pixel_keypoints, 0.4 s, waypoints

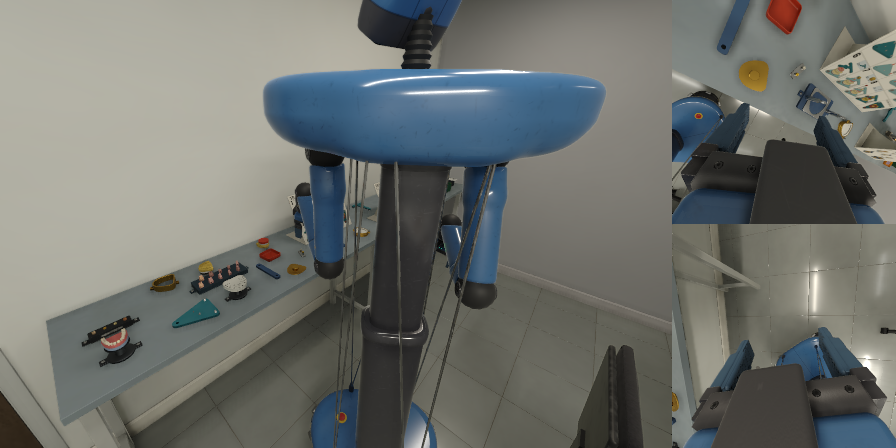R 430 146 1157, 5 65 76, 82 40 -40, 94. L -148 14 1224, -12 62 78, 33 -71 62, 94. Base. Camera 1622, 1 -91 -41

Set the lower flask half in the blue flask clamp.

R605524500 L484499488494514483475535496
